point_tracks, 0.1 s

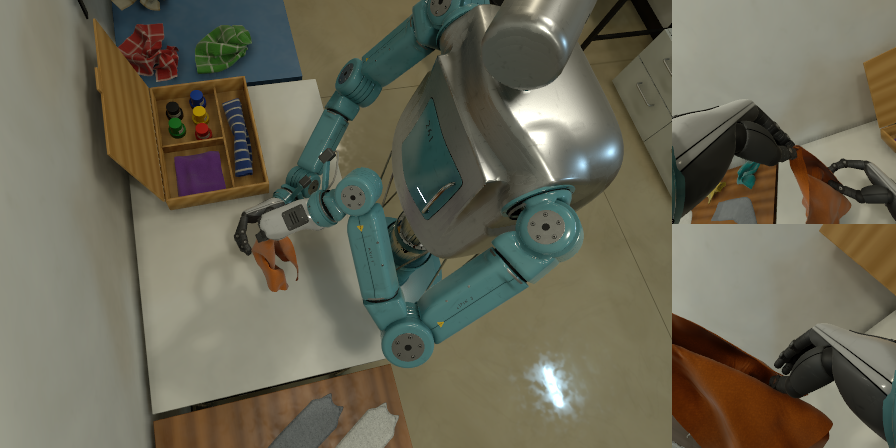R -185 54 1092, 0 89 -46, -99 -6 -11, 13, tips 15 33 124, 21 61 126, 4 61 125. L -129 12 916, -38 22 90, 83 -35 44, 0, tips 15 -40 125, 19 -52 126, 5 -45 125. Base. Camera 1275, 12 -36 -92
0: (257.9, 201.2, 1.147)
1: (261.1, 247.3, 1.094)
2: (246.5, 246.4, 1.091)
3: (0.015, 0.033, 0.124)
4: (0.021, 0.061, 0.126)
5: (0.004, 0.061, 0.125)
10: (285.6, 214.3, 0.809)
11: (272.1, 227.2, 0.921)
12: (262.8, 230.9, 0.912)
13: (0.015, -0.040, 0.125)
14: (0.019, -0.052, 0.126)
15: (0.005, -0.045, 0.125)
base: (0.000, 0.000, 0.000)

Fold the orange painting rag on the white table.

0: (258.1, 202.8, 1.156)
1: (261.4, 248.6, 1.103)
2: (246.7, 247.8, 1.099)
3: (0.015, 0.032, 0.124)
5: (0.004, 0.062, 0.126)
10: (285.5, 214.3, 0.809)
11: (272.0, 227.1, 0.921)
12: (262.7, 230.9, 0.912)
13: (0.017, -0.062, 0.116)
14: (0.019, -0.037, 0.120)
15: (0.005, -0.040, 0.122)
